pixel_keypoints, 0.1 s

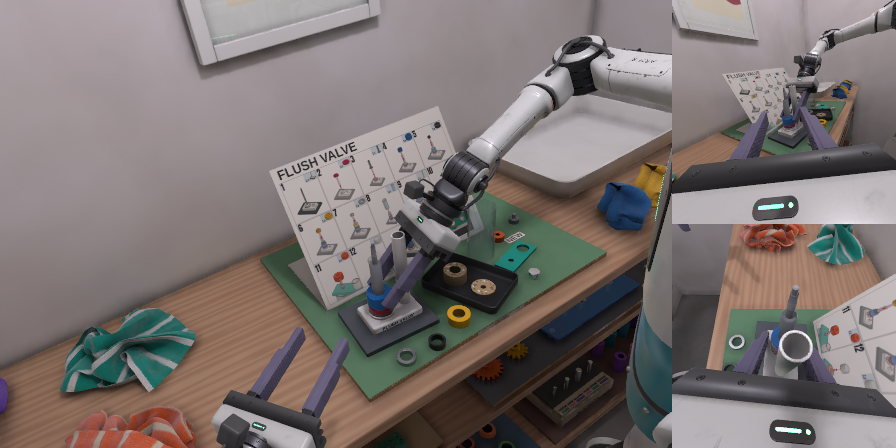R 87 124 877, -52 81 26, -34 -47 81, 56. L -24 171 673, 41 -56 72, 90 12 -42, 60. Base. Camera 682, -15 -82 -55

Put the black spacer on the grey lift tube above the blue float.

R582517497 L441784500 B500500500
